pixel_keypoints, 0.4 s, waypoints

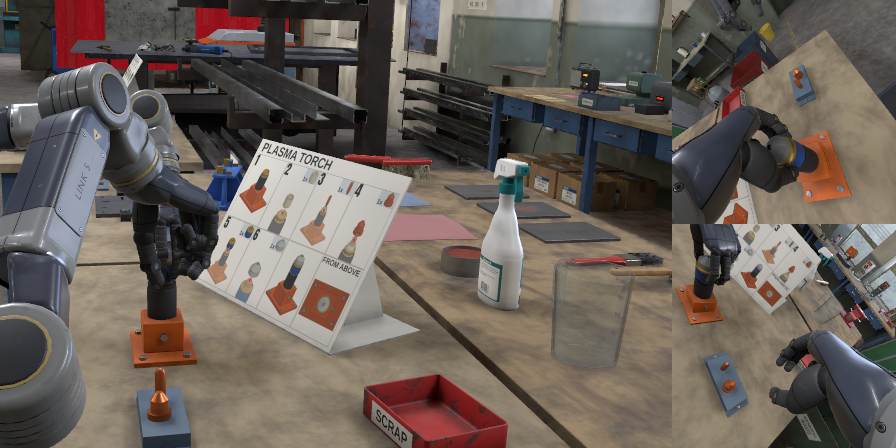R -187 54 1005, -2 96 28, 64 -20 74, 31, tips 15 24 124, 24 70 125, 6 70 125, -10 40 66, -21 39 60. L -260 63 1307, -5 97 26, -46 -25 85, 35, tips 14 -21 124, 24 -71 125, 5 -71 125, -10 -40 60, -21 -39 54. Base. Camera 527, 4 -97 -25

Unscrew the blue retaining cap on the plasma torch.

R334416500318577498355560501t500500500i500500500m500500500r500501500l501500500 L326444500314559487338564513t506461484i497521494m500521492r500499497l500499497 B500500500
